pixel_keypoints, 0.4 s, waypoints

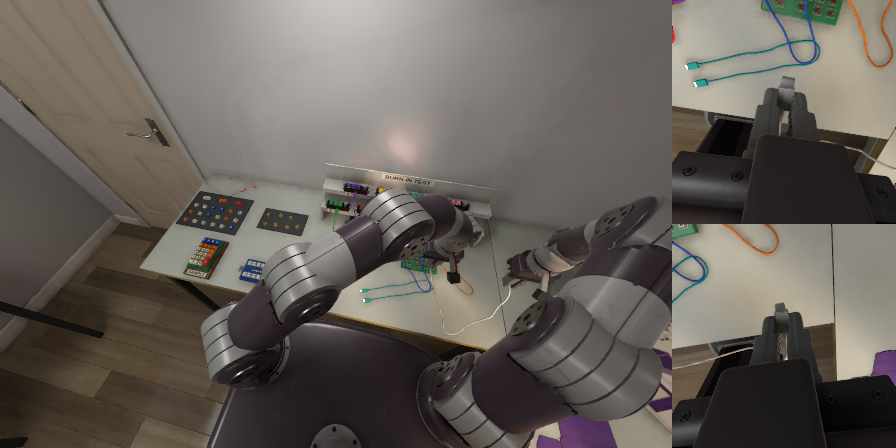R 503 167 712, 2 54 84, 97 18 -13, 11. L 292 115 756, 3 47 88, 98 17 -13, 13. Base. Camera 908, 0 -59 -81

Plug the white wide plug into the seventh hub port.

R699561500668584499675587501 L608532500597555501590554499
